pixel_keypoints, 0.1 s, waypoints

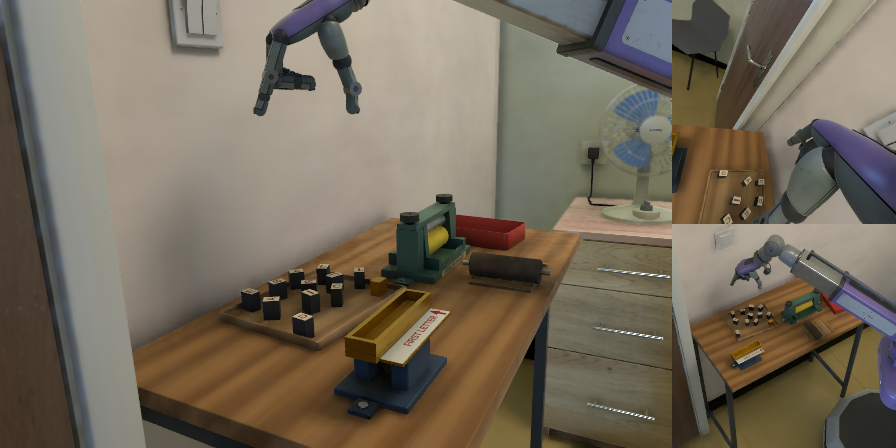R -35 -139 630, 5 97 24, -94 12 -32, 66, tips 15 -10 122, 16 103 119, 6 39 92, -10 34 88, -22 39 87. Base. Camera 285, -4 -97 -24

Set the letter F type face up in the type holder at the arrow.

R463160500502319498436325501t500500500i500500500m501497495r501498494l504494485 B500500500
